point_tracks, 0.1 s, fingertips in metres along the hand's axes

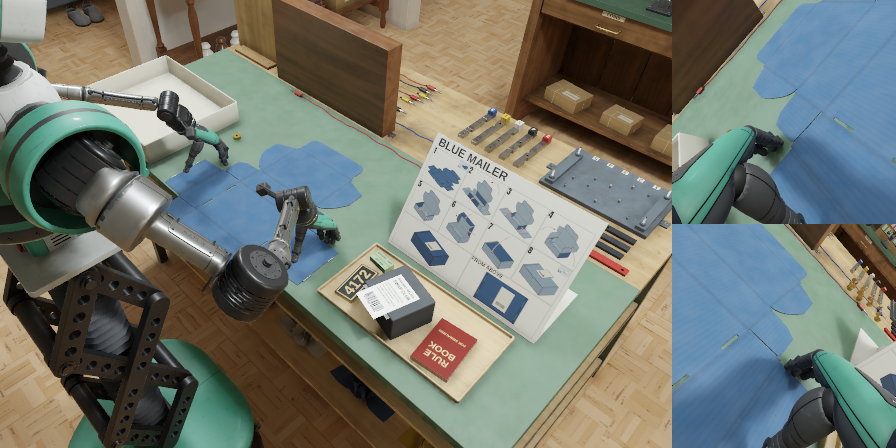R -64 57 1358, -11 81 57, 57 -42 71, 96, tips 15 -12 123, 21 106 124, 4 105 126, -13 107 122, -28 104 102. L -372 -169 1584, -18 77 62, -81 25 -54, 96, tips 15 12 123, 21 -106 124, 4 -106 126, -12 -107 122, -28 -104 102. Base. Camera 1847, 0 -71 -71
0: (313.4, 205.8, 1.289)
1: (294.3, 257.2, 1.317)
2: (322.7, 235.9, 1.399)
3 thumb: (0.015, -0.012, 0.123)
4 index: (0.021, 0.106, 0.124)
5 middle: (0.004, 0.105, 0.126)
6 ring: (-0.013, 0.107, 0.122)
7 little: (-0.028, 0.104, 0.102)
10: (206.5, 127.4, 1.510)
11: (185.9, 167.9, 1.553)
12: (223.6, 160.2, 1.616)
13 thumb: (0.015, 0.012, 0.123)
14 index: (0.021, -0.106, 0.124)
15 middle: (0.004, -0.106, 0.126)
16 ring: (-0.012, -0.107, 0.122)
17 little: (-0.028, -0.104, 0.102)
base: (0.000, 0.000, 0.000)

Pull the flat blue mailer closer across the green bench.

0: (307.9, 200.5, 1.282)
1: (289.0, 252.7, 1.308)
2: (316.9, 231.4, 1.392)
5 middle: (0.003, 0.104, 0.126)
10: (207.3, 121.0, 1.506)
11: (187.6, 162.5, 1.548)
12: (225.2, 154.4, 1.610)
15 middle: (0.004, -0.108, 0.126)
